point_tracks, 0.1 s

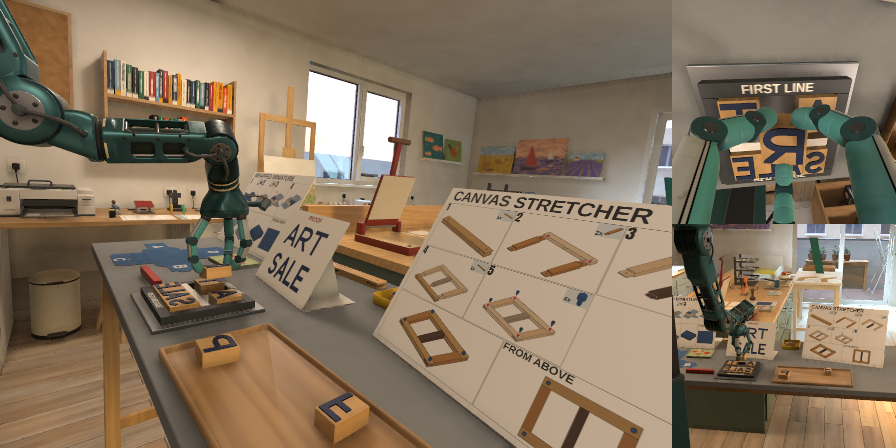R -226 79 719, 0 100 6, 16 5 -99, 42, tips 0 -17 153, 15 8 152, -47 27 153. Base. Camera 271, 7 -99 -14
0: (224.2, 202.9, 0.712)
1: (227.6, 259.0, 0.750)
2: (222.9, 263.9, 0.689)
3: (0.000, -0.017, 0.153)
4: (0.015, 0.008, 0.152)
5: (-0.047, 0.027, 0.153)
base: (0.000, 0.000, 0.000)

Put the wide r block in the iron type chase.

0: (224.6, 210.8, 0.716)
1: (227.3, 267.0, 0.744)
2: (223.8, 271.0, 0.698)
3: (0.000, -0.016, 0.152)
4: (0.013, 0.008, 0.151)
5: (-0.035, 0.020, 0.152)
